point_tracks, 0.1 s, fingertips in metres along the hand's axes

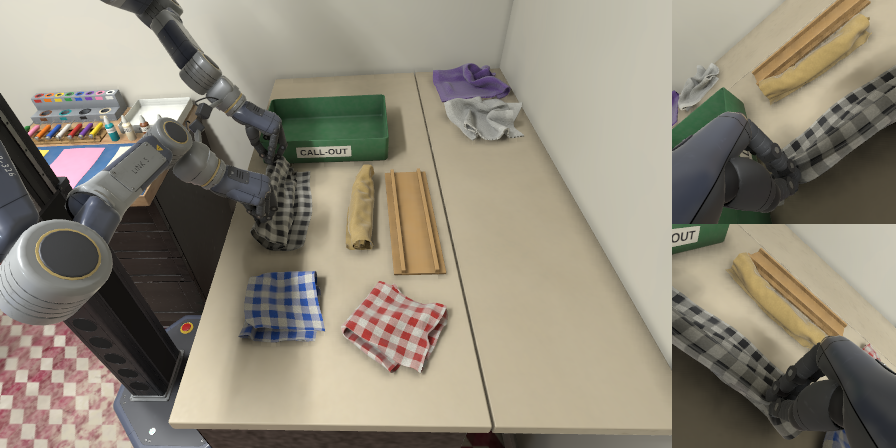R -154 -19 851, 9 67 73, 99 -14 0, 0, tips 15 40 126, 25 49 125, 5 50 126, -10 43 56, -22 42 51. L -156 -158 994, 10 75 66, -99 2 13, 0, tips 15 -40 125, 23 -46 124, 6 -52 125, -10 -43 56, -22 -42 51. Base. Camera 641, -7 -72 -70
0: (245.1, 168.4, 0.764)
1: (254.9, 214.2, 0.851)
2: (264.6, 212.8, 0.852)
3 thumb: (0.015, 0.040, 0.126)
4 index: (0.025, 0.049, 0.125)
5 middle: (0.005, 0.050, 0.126)
6 ring: (-0.010, 0.043, 0.056)
7 little: (-0.022, 0.042, 0.051)
10: (258.8, 110.8, 0.915)
11: (265.7, 157.3, 0.995)
12: (273.8, 157.0, 0.993)
13 thumb: (0.015, -0.040, 0.125)
14 index: (0.023, -0.046, 0.124)
15 middle: (0.006, -0.052, 0.125)
16 ring: (-0.010, -0.043, 0.056)
17 little: (-0.022, -0.042, 0.051)
base: (0.000, 0.000, 0.000)

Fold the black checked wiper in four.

0: (247.2, 164.8, 0.756)
1: (256.4, 211.4, 0.844)
2: (266.2, 210.2, 0.844)
3 thumb: (0.017, 0.061, 0.118)
4 index: (0.021, 0.041, 0.122)
5 middle: (0.005, 0.042, 0.121)
6 ring: (-0.011, 0.043, 0.056)
10: (261.2, 106.9, 0.907)
11: (267.4, 154.2, 0.987)
12: (275.6, 154.0, 0.985)
13 thumb: (0.017, -0.058, 0.118)
14 index: (0.021, -0.040, 0.121)
15 middle: (0.005, -0.046, 0.121)
16 ring: (-0.011, -0.044, 0.056)
17 little: (-0.021, -0.041, 0.051)
